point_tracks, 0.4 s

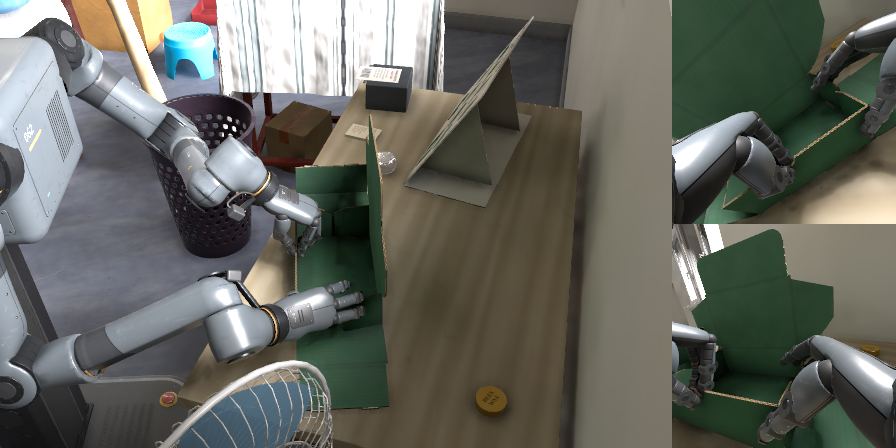R -27 127 1176, 15 0 99, 97 -21 -14, 92, tips 17 -7 124, 28 94 126, 6 109 123, -18 111 118. L -66 48 1268, 2 77 64, -100 5 -3, 0, tips 16 -31 122, 23 -44 123, 6 -45 122, -13 -48 121. Base. Camera 926, -2 -76 -64
0: (306.6, 304.2, 1.058)
1: (288.8, 302.2, 1.184)
2: (350.7, 289.4, 1.168)
3: (0.017, -0.007, 0.124)
4: (0.028, 0.094, 0.126)
5: (0.006, 0.109, 0.123)
6: (-0.018, 0.111, 0.118)
10: (296.2, 197.9, 1.191)
11: (294.6, 248.7, 1.268)
12: (305.2, 248.1, 1.268)
13: (0.016, -0.031, 0.122)
14: (0.023, -0.044, 0.123)
15: (0.006, -0.045, 0.122)
16: (-0.013, -0.048, 0.121)
base: (0.000, 0.000, 0.000)

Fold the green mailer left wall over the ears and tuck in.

0: (312.5, 309.0, 1.068)
1: (292.7, 304.6, 1.192)
2: (350.5, 294.6, 1.182)
4: (0.028, 0.097, 0.126)
5: (0.006, 0.104, 0.125)
6: (-0.017, 0.096, 0.121)
10: (295.5, 200.5, 1.195)
11: (293.4, 250.6, 1.272)
12: (303.9, 250.2, 1.272)
13: (0.016, -0.030, 0.122)
14: (0.023, -0.045, 0.123)
15: (0.006, -0.046, 0.122)
16: (-0.013, -0.050, 0.121)
